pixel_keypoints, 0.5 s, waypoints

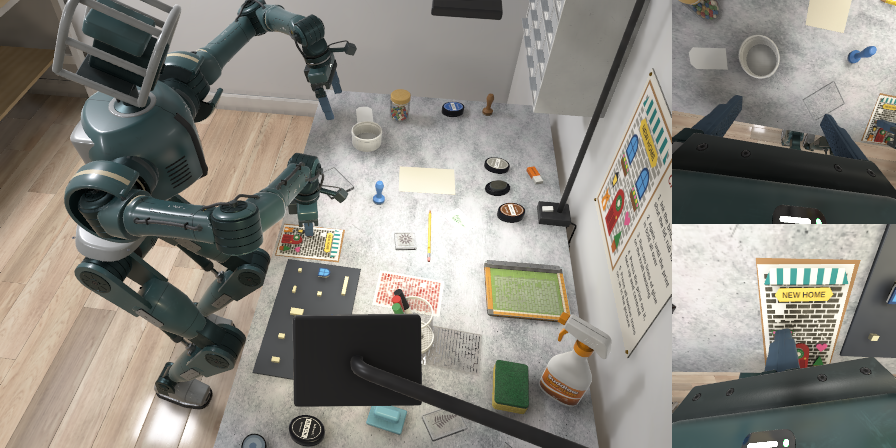R -68 16 1445, 2 68 73, 9 73 -68, 0. L -7 -327 1536, 28 69 67, -17 72 -67, 110. Base. Camera 1086, -2 -68 -73

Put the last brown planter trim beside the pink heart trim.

R469458450470497464471527441 L483258500 B500500500
